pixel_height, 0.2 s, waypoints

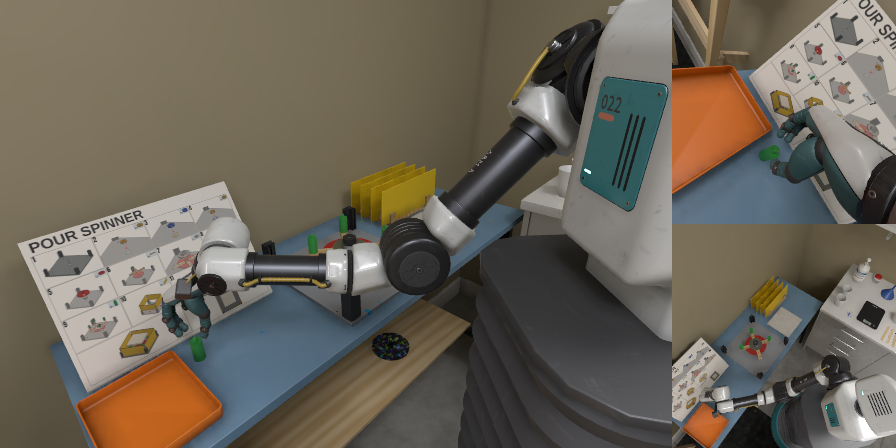R -307 498 588, 0 100 0, -96 0 28, 35, tips 15 22 124, 24 71 125, 6 72 125, -10 41 66, -21 39 59. Base. Camera 573, -2 44 90, 100 5 0

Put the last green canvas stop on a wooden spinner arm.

R192331070500500500501t500499500i500501500m500501500r500500500l500500500 B500500500
